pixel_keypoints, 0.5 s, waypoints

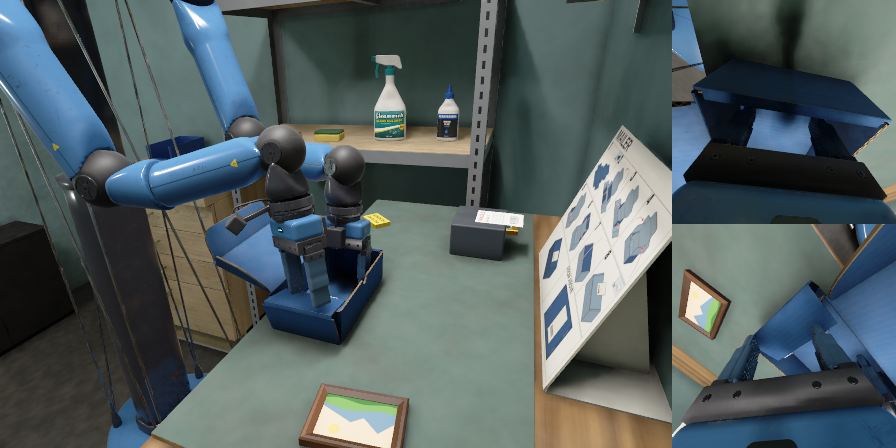R -44 107 650, 17 96 20, -50 -9 86, 74. L 12 110 799, -1 97 24, 92 11 -39, 74. Base. Camera 1320, -5 -92 -39

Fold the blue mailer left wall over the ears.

R443512525491613520452617500 L506502506529596505483584507 B500500500
